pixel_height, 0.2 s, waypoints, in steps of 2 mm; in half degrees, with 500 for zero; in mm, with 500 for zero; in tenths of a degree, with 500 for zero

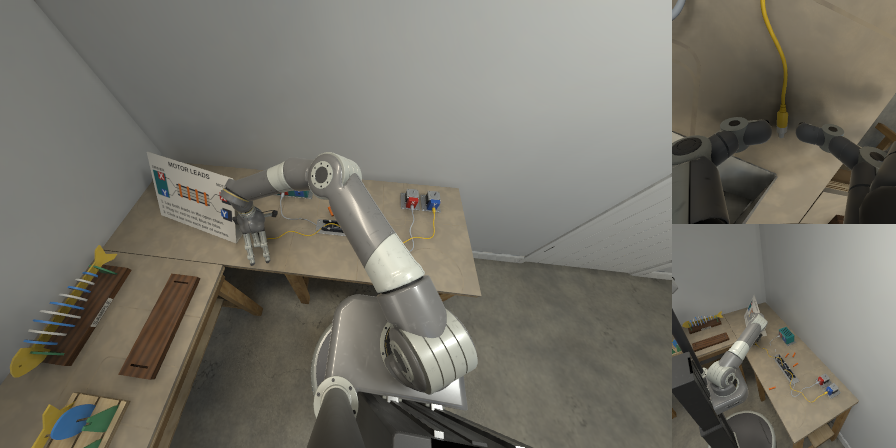R -325 857 466, 1 100 -5, 17 -5 -98, 25, tips 0 -25 158, 30 124 157, 0 23 160, -30 125 157. Base. Camera 1693, 0 85 53, 100 0 0

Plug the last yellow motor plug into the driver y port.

R262238407500500500499t500500499i500500500m500500500r500500500 B500500500
